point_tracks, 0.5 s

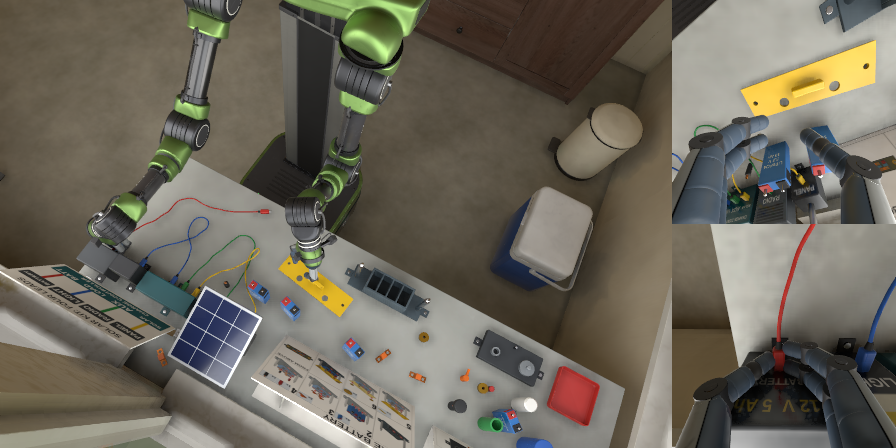R -646 68 1385, -12 42 90, 92 39 -6, 7, tips 0 -18 144, 12 7 146, -12 5 146. L -93 121 1332, -21 41 89, 46 84 -28, 34, tips 0 26 146, 12 -25 147, -12 -25 147. Base. Camera 2175, 8 -35 -93
0: (103.1, 229.5, 1.277)
1: (112.2, 244.3, 1.386)
2: (120.3, 247.8, 1.384)
3: (0.000, -0.018, 0.144)
4: (0.012, 0.007, 0.146)
5: (-0.012, 0.005, 0.146)
10: (308.7, 250.2, 1.225)
11: (306.4, 273.7, 1.324)
12: (297.9, 257.2, 1.339)
13: (0.000, 0.026, 0.146)
14: (0.012, -0.025, 0.147)
15: (-0.012, -0.025, 0.147)
base: (0.000, 0.000, 0.000)

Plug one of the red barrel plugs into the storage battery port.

0: (103.4, 229.2, 1.279)
1: (113.1, 245.0, 1.386)
2: (119.2, 247.6, 1.385)
3: (0.000, 0.004, 0.134)
4: (0.012, -0.011, 0.137)
5: (-0.012, -0.014, 0.136)
10: (308.2, 251.0, 1.225)
11: (305.9, 274.4, 1.325)
12: (297.5, 257.9, 1.340)
base: (0.000, 0.000, 0.001)
